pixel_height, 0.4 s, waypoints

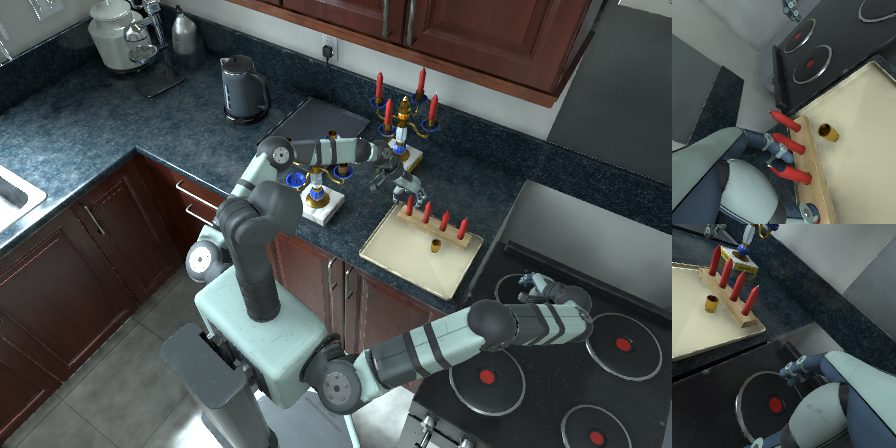R 465 1062 599, -25 97 7, 29 0 96, 74, tips 12 -4 104, 20 83 105, 5 83 105, -8 34 55. L 195 1055 914, -1 100 1, -99 -1 14, 44, tips 13 -11 105, 20 -67 106, 6 -68 105, -8 -34 55. Base. Camera 1212, -1 78 62, 100 1 0

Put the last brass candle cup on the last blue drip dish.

R523296150500500500501t500499500i500499500m500500500r500500500 L435234085499491499501t500499500i500500500m500500500r500499499 B500500500
